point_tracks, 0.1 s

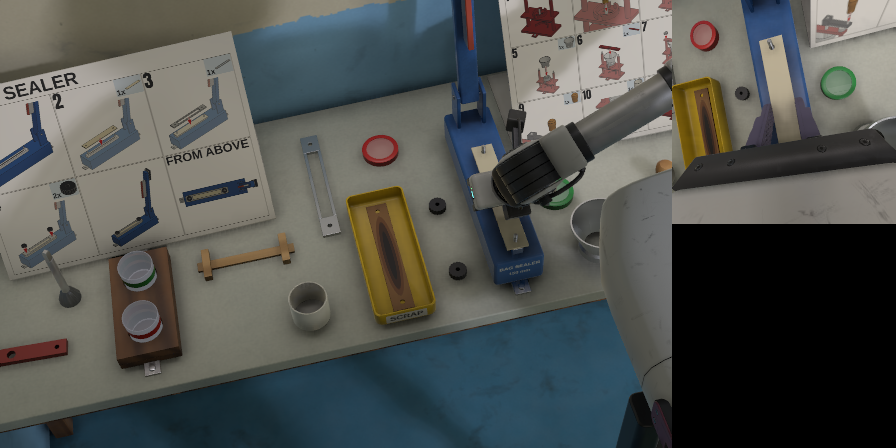R 239 -44 1636, -2 9 100, 98 -21 4, 31. Camera 1384, -10 -59 -80
0: (513.4, 182.2, 1.517)
1: (481.9, 196.3, 1.635)
2: (515.6, 189.1, 1.637)

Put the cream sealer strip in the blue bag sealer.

0: (513.4, 182.1, 1.517)
1: (478.3, 197.1, 1.635)
2: (519.4, 188.3, 1.637)
